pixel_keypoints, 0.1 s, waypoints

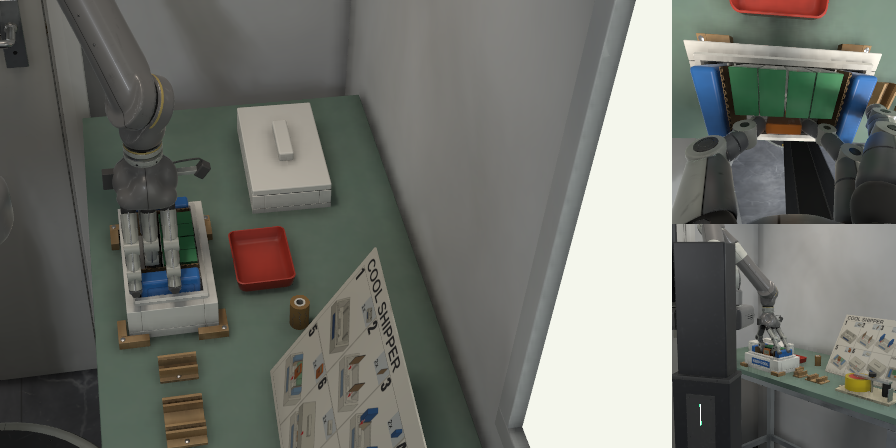R -305 27 1830, -6 75 66, 20 66 -73, 48, tips 0 -37 176, 30 111 168, 0 34 178, -30 110 168. Base. Camera 1394, 4 -72 -69

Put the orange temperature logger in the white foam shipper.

R310428495312491497316537493t500495500i500504497m500506500r500504497 B500500500
